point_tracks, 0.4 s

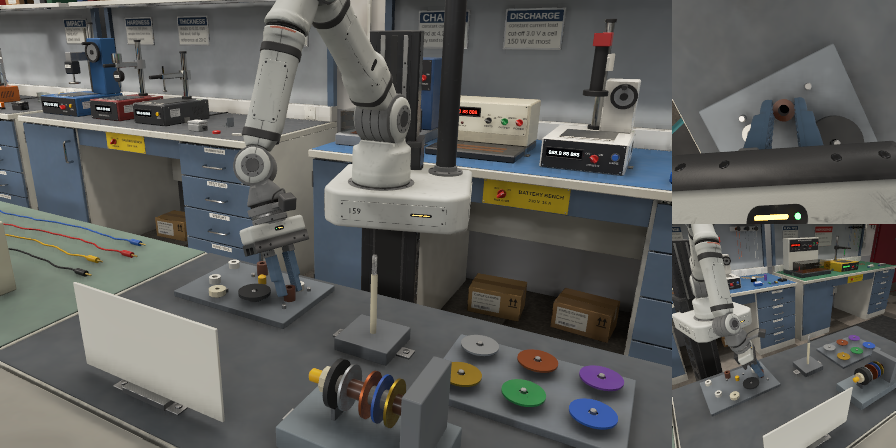R -85 113 1001, 27 96 -1, -78 21 -59, 21. Base. Camera 466, 0 -95 -32
0: (269.9, 221.7, 1.001)
1: (296.9, 283.1, 1.013)
2: (278.0, 289.4, 0.989)
base: (0.000, 0.000, 0.000)

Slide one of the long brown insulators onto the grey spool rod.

0: (270.0, 212.0, 0.994)
1: (296.1, 274.4, 1.004)
2: (279.5, 279.8, 0.983)
